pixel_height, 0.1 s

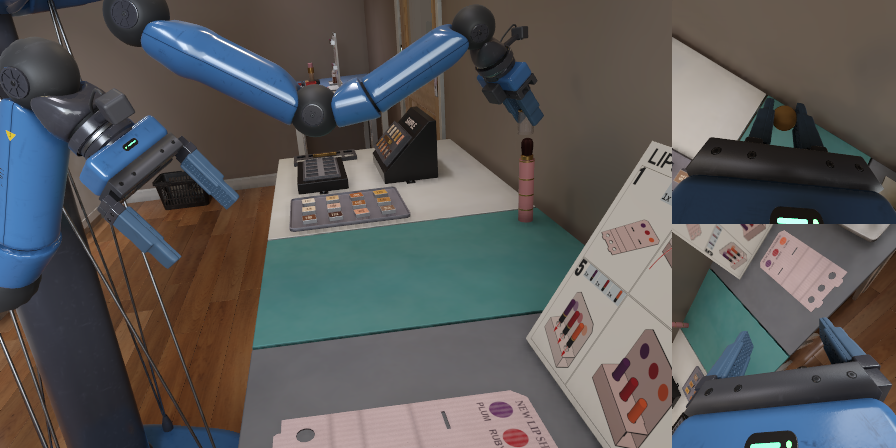R -177 200 557, 61 79 -8, -51 31 -80, 94. L 359 224 1062, 54 80 27, 44 1 -90, 29. Base. Camera 447, -4 36 93, 99 11 0

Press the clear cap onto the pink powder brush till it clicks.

R196223247 L529122207500500499471 B500500500
